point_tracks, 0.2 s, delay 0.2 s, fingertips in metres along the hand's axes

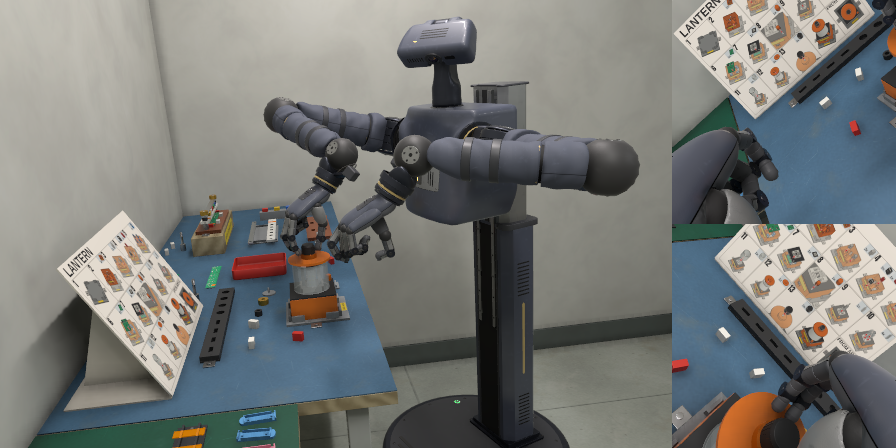R -63 52 1341, 8 96 27, -93 17 -31, 33, tips 14 23 124, 23 72 125, 6 70 125, -10 43 56, -22 41 51. L 51 73 1110, 9 96 27, 100 -8 -2, 30, tips 16 -16 107, 16 -78 107, 6 -44 74, -10 -41 66, -21 -39 60. Base. Camera 555, -9 -96 -26
0: (301.6, 194.2, 1.309)
1: (317.8, 244.0, 1.349)
2: (295.6, 248.2, 1.332)
3 thumb: (0.014, 0.023, 0.124)
4 index: (0.023, 0.072, 0.125)
5 middle: (0.006, 0.070, 0.125)
6 ring: (-0.010, 0.043, 0.056)
7 little: (-0.022, 0.041, 0.051)
10: (357.1, 199.8, 1.078)
11: (375.5, 261.2, 1.109)
12: (348.8, 263.4, 1.110)
13 thumb: (0.016, -0.016, 0.107)
14 index: (0.016, -0.078, 0.107)
15 middle: (0.006, -0.044, 0.074)
16 ring: (-0.010, -0.041, 0.066)
17 little: (-0.021, -0.039, 0.060)
base: (0.000, 0.000, 0.000)

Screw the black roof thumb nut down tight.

0: (301.3, 193.9, 1.312)
1: (311.6, 241.8, 1.369)
2: (300.6, 249.7, 1.318)
3 thumb: (0.015, 0.020, 0.125)
4 index: (0.023, 0.073, 0.125)
5 middle: (0.006, 0.073, 0.126)
6 ring: (-0.010, 0.041, 0.063)
7 little: (-0.021, 0.039, 0.057)
10: (356.8, 199.4, 1.079)
11: (375.1, 260.8, 1.110)
12: (348.7, 263.0, 1.111)
13 thumb: (0.016, -0.015, 0.107)
15 middle: (0.006, -0.044, 0.073)
16 ring: (-0.010, -0.041, 0.065)
